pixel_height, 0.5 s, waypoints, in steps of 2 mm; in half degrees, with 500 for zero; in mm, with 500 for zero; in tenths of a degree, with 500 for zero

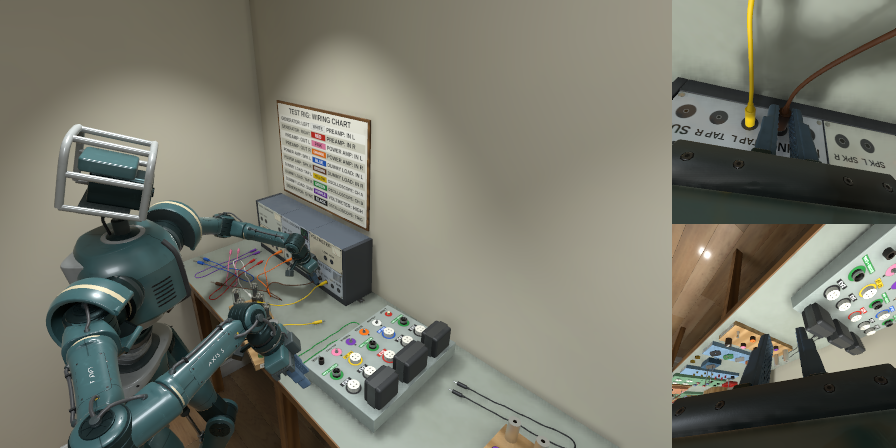R -90 713 672, 49 87 8, -16 0 99, 29. L -107 917 1360, 29 93 24, -64 0 77, 14. Base. Camera 1779, -1 44 90, 100 2 0

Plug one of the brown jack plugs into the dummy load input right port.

R303375532500500500500 L316277431501500498486 B500500500
